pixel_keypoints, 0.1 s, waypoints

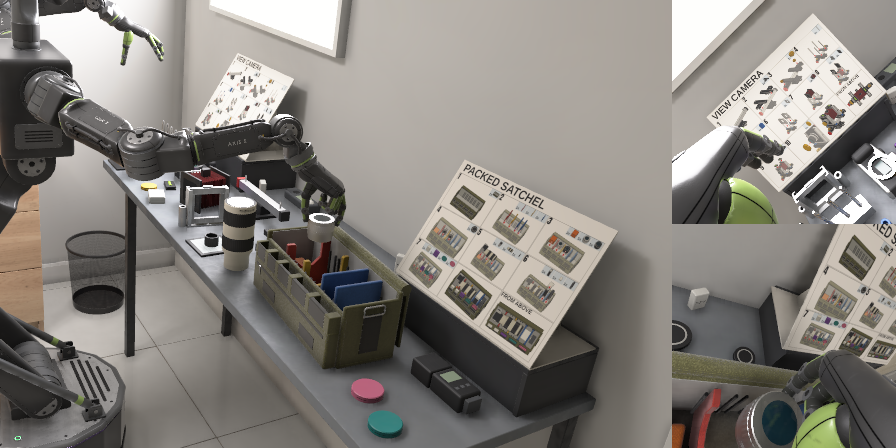R -31 -12 1580, -14 91 39, 99 13 5, 36, tips 15 12 124, 16 81 126, 6 45 63, -10 42 55, -22 42 51. L -617 -523 2234, 3 89 45, -93 20 -32, 96, tips 15 12 123, 21 -106 124, 4 -106 125, -13 -107 122, -28 -104 102. Base. Camera 814, 12 -92 -38

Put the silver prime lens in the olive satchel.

R493416500476488500494492500t501522497i502479497r501500500l501499501 L300196500288257500325251500t500500500 B500501500
